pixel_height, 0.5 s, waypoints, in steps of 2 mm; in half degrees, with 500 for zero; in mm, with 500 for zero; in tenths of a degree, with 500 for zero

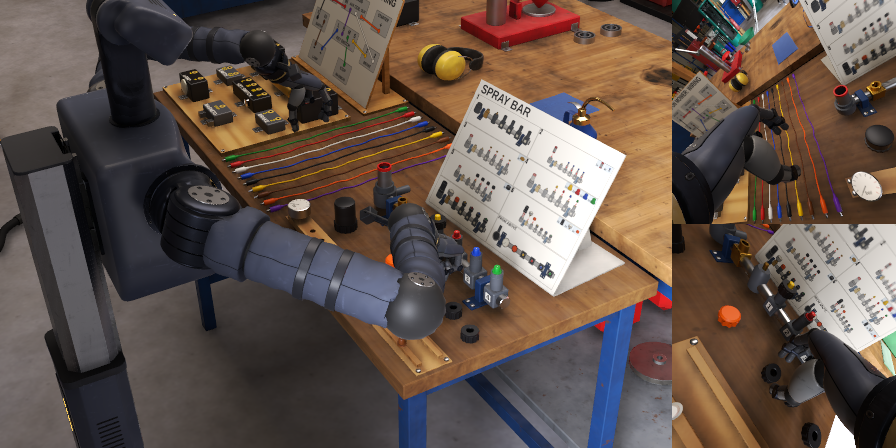R 133 1080 1431, 0 100 0, 59 0 81, 44, tips 15 17 125, 23 77 126, 6 77 126, -10 40 66, -22 39 59. L -103 923 1823, 0 100 0, -80 0 -61, 60, tips 15 -9 124, 24 -84 125, 6 -85 126, -10 -40 66, -21 -39 60. Base. Camera 1985, -3 55 84, 100 5 0

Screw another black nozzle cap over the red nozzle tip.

R431291438500493500501t500500500i500500500m500500500r500501499l500500499 L309119531500500500499t500500500i500500500m500500500r500500500l499500499 B500500500
